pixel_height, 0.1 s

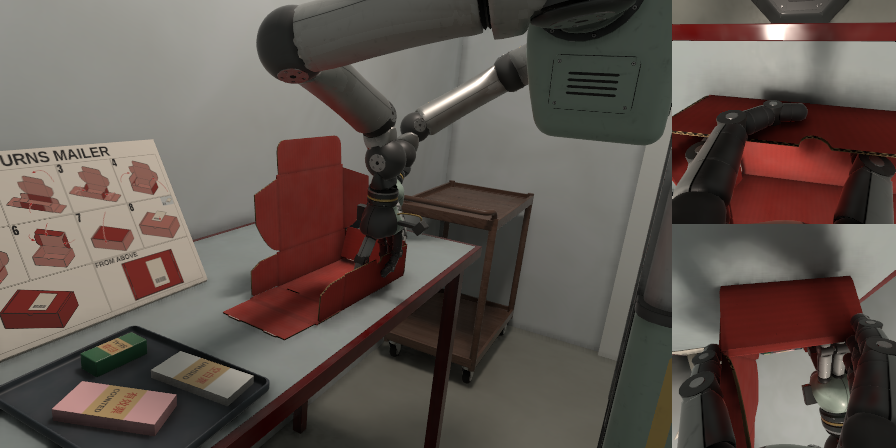R 97 325 1096, -31 65 -69, 88 -8 -47, 126, tips 0 -76 145, 23 74 147, 0 74 146, -23 74 146. L 107 372 970, 2 99 10, -60 9 -80, 113, tips 0 81 142, 23 11 130, 0 -49 150, -23 -62 151. Base. Camera 407, 2 28 96, 100 -6 0

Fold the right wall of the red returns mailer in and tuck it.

R369230081500500500500t500503500i500500500m500500501r500500501 L376270034500500500501t500500500i500499500m500499500r500496499 B500500500
